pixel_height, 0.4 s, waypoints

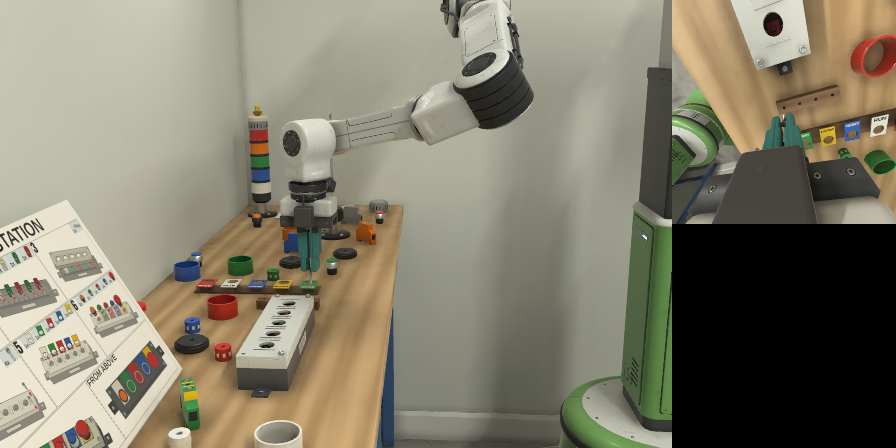R -56 372 1245, 0 100 0, -98 0 21, 8. Base. Camera 459, -1 23 97, 100 3 0

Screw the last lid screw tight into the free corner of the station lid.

R302251122501424500492 B500500500
